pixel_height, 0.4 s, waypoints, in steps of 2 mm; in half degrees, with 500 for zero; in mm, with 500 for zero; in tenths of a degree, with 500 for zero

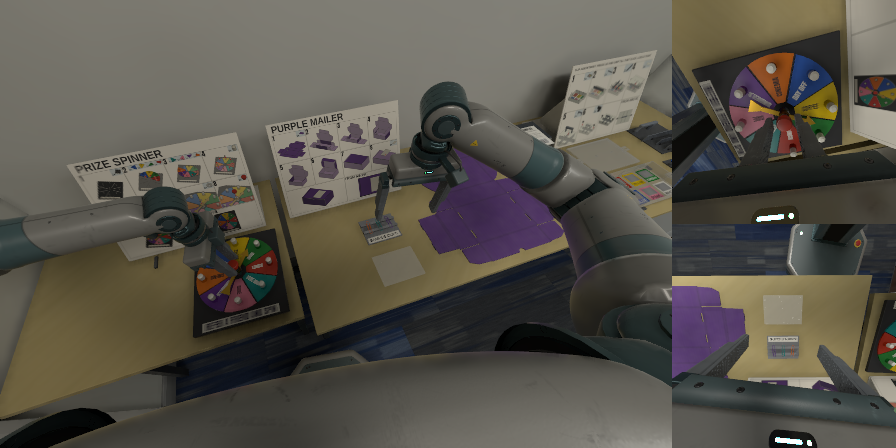R 172 497 371, 0 100 0, -99 0 -17, 128. L -287 645 295, 14 99 2, -19 1 98, 40. Base. Camera 1517, 0 83 55, 100 0 0

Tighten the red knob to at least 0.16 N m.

R406209509 L231264436497386505500 B500500500
